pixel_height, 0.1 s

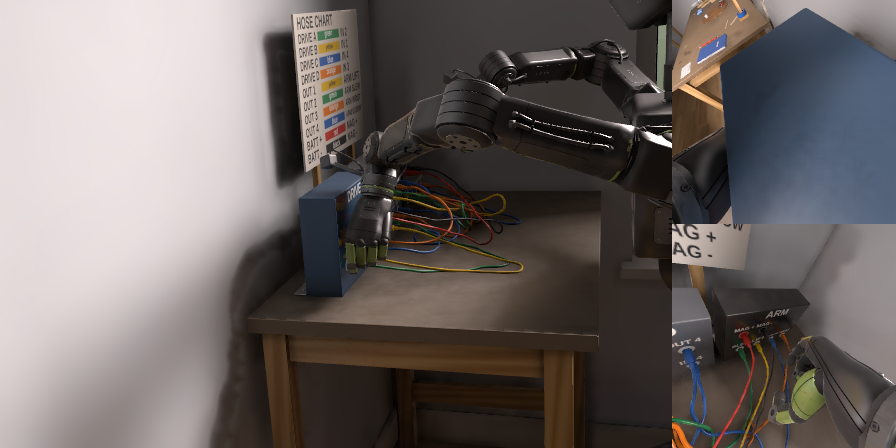R 259 341 1855, -17 98 -5, -30 0 95, 26, tips 17 18 107, 17 75 108, 6 44 74, -10 40 66, -21 39 59. L 6 464 1411, -10 97 23, 28 -19 94, 0, tips 17 -35 105, 19 -57 108, 6 -44 64, -10 -41 57, -21 -41 52. Base. Camera 504, -2 26 97, 100 7 0

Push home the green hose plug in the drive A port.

R458151163500500500501t500500500i500500500m500500500r500500500l500500500 L356269040500500500500t502487493i503513492m500500499r499500500l500500500 B500500500
